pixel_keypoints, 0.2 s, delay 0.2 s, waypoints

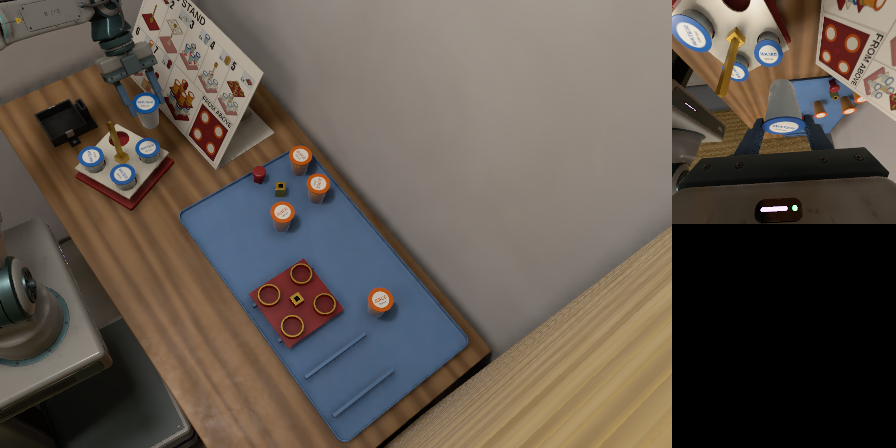R -414 -261 1323, 28 82 50, 79 -49 36, 56. Base. Camera 1330, 12 -46 -88

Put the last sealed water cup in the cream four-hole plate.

R252231521262318521289301517 B500500500
